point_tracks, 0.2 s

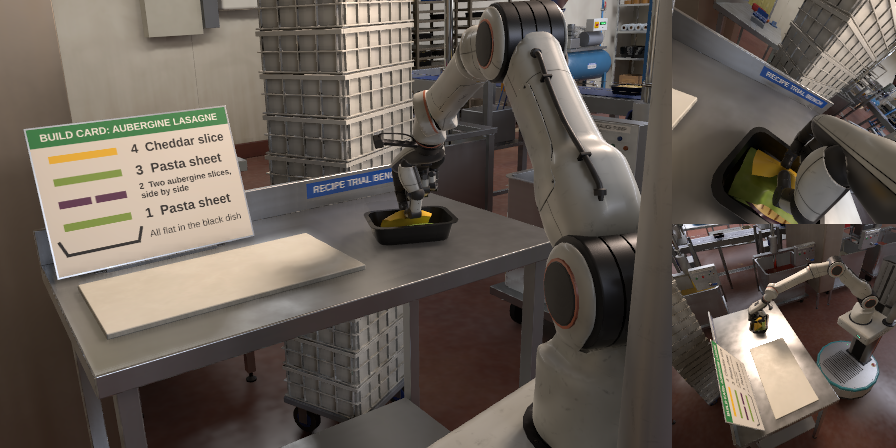R 163 -14 1477, 5 95 31, -16 -30 94, 0, tips 24 54 154, 26 77 156, 9 64 89, -15 61 79, -31 59 72. Camera 1387, -5 -95 -31
0: (406.6, 164.5, 1.440)
1: (408.7, 218.0, 1.468)
2: (406.4, 215.4, 1.487)
3: (0.024, 0.054, 0.154)
4: (0.026, 0.077, 0.156)
5: (0.009, 0.064, 0.089)
6: (-0.015, 0.061, 0.079)
7: (-0.031, 0.059, 0.072)

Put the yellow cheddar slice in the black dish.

0: (406.6, 166.1, 1.443)
1: (410.1, 220.4, 1.458)
2: (407.7, 218.7, 1.478)
3: (0.025, 0.058, 0.152)
4: (0.027, 0.074, 0.154)
6: (-0.015, 0.061, 0.080)
7: (-0.030, 0.059, 0.073)
